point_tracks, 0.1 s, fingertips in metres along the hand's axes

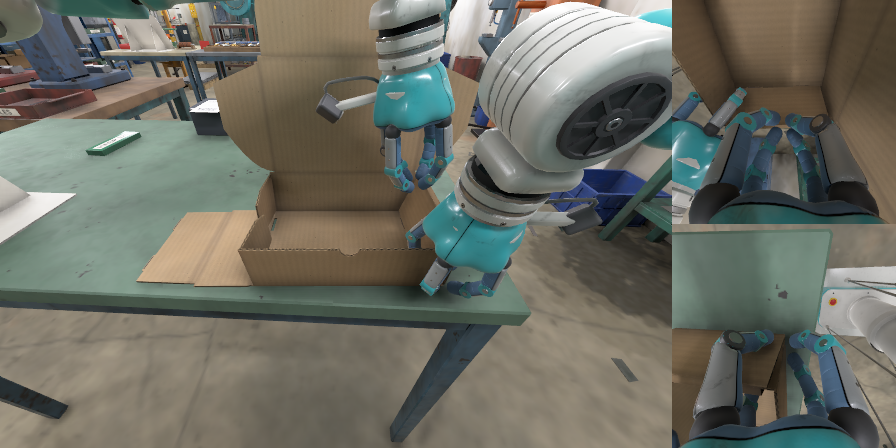R 128 62 303, 0 64 77, -72 53 -44, 25, tips 0 -24 123, 17 0 123, 0 15 123, -27 0 123. L 102 -60 320, 24 74 62, -67 -34 66, 10, tips 0 11 123, 15 0 123, 0 -12 124, -13 0 123. Base. Head 0 40. Camera 268, 0 -77 -64
0: (485.6, 205.6, 0.211)
1: (449.8, 263.1, 0.313)
2: (429.7, 286.2, 0.293)
3 thumb: (0.000, -0.024, 0.123)
4 index: (0.017, 0.000, 0.123)
5 middle: (0.000, 0.015, 0.123)
6 ring: (-0.027, 0.000, 0.123)
10: (409.3, 71.9, 0.246)
11: (404.2, 174.0, 0.330)
12: (424.5, 179.0, 0.311)
13 thumb: (0.000, 0.011, 0.123)
14 index: (0.015, 0.000, 0.123)
15 middle: (0.000, -0.012, 0.124)
16 ring: (-0.013, 0.000, 0.123)
base: (0.000, 0.000, 0.000)
head: (-0.001, 0.697)

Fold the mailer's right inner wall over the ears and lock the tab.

0: (485.4, 206.0, 0.212)
1: (448.9, 264.2, 0.313)
2: (430.6, 285.3, 0.294)
4 index: (0.019, 0.000, 0.123)
5 middle: (0.000, 0.010, 0.123)
6 ring: (-0.027, 0.000, 0.124)
10: (408.6, 72.6, 0.246)
11: (406.6, 175.0, 0.328)
12: (420.4, 178.4, 0.314)
13 thumb: (0.000, 0.006, 0.123)
14 index: (0.010, 0.000, 0.123)
15 middle: (0.000, -0.006, 0.123)
16 ring: (-0.008, 0.000, 0.123)
